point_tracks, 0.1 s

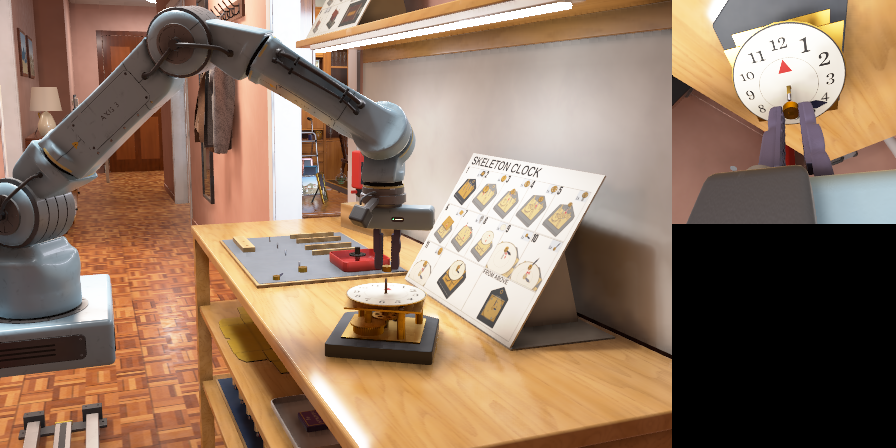R 72 56 1070, 0 98 18, 98 3 -20, 13. Base. Camera 387, 0 -98 -19
0: (382.3, 182.5, 1.048)
1: (371.0, 258.9, 1.073)
2: (392.3, 259.9, 1.067)
base: (0.000, 0.000, 0.000)

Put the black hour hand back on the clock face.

0: (382.2, 184.4, 1.050)
1: (375.2, 260.8, 1.073)
2: (388.0, 261.4, 1.069)
